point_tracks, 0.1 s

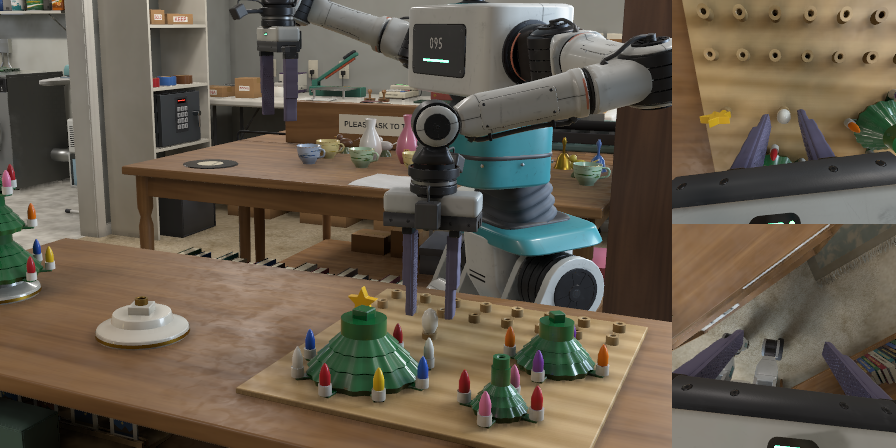R -114 -224 1721, 0 97 23, -38 -21 90, 128. L 133 117 1215, 0 97 23, 95 7 -30, 44. Base. Camera 1203, 0 -97 -23
0: (276.9, 49.5, 1.694)
1: (290.2, 114.2, 1.655)
2: (266.5, 107.5, 1.788)
10: (431.6, 223.3, 1.188)
11: (451.9, 308.5, 1.205)
12: (407.3, 304.1, 1.224)
base: (0.000, 0.000, 0.000)

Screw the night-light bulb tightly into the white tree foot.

0: (276.8, 49.5, 1.694)
1: (290.2, 114.2, 1.655)
2: (266.5, 107.5, 1.788)
10: (431.4, 235.6, 1.192)
11: (451.5, 320.3, 1.209)
12: (407.0, 315.7, 1.228)
